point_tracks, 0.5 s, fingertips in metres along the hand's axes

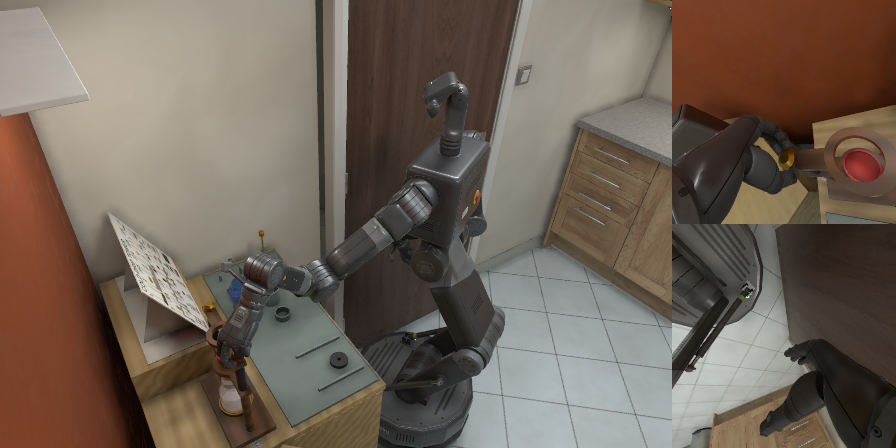R 358 155 2046, 90 39 18, -32 34 88, 96, tips 15 -12 123, 21 106 124, 4 106 125, -13 107 122, -28 104 102. L -233 307 1171, 0 80 60, 55 -50 67, 30, tips 17 -24 125, 24 -69 126, 6 -69 125, -10 -41 58, -22 -40 53. Base. Camera 2055, 0 -80 -59
0: (396.2, 249.5, 2.024)
1: (428.7, 256.6, 1.995)
2: (415.2, 264.3, 2.097)
3 thumb: (0.015, -0.012, 0.123)
4 index: (0.021, 0.106, 0.124)
5 middle: (0.004, 0.106, 0.125)
6 ring: (-0.013, 0.107, 0.122)
7 little: (-0.028, 0.104, 0.102)
10: (230.0, 318.1, 1.099)
11: (243.3, 346.1, 1.187)
12: (228.9, 360.3, 1.154)
13 thumb: (0.017, -0.024, 0.125)
14 index: (0.024, -0.069, 0.126)
15 middle: (0.006, -0.069, 0.125)
16 ring: (-0.010, -0.041, 0.058)
17 little: (-0.022, -0.040, 0.053)
base: (0.000, 0.000, 0.000)

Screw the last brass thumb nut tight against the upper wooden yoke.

0: (396.1, 249.5, 2.024)
1: (428.7, 256.6, 1.995)
2: (415.2, 264.4, 2.097)
10: (229.2, 317.9, 1.099)
11: (235.1, 347.8, 1.183)
12: (236.0, 357.9, 1.159)
13 thumb: (0.016, -0.030, 0.124)
14 index: (0.024, -0.065, 0.126)
15 middle: (0.006, -0.066, 0.125)
16 ring: (-0.010, -0.040, 0.066)
17 little: (-0.021, -0.039, 0.060)
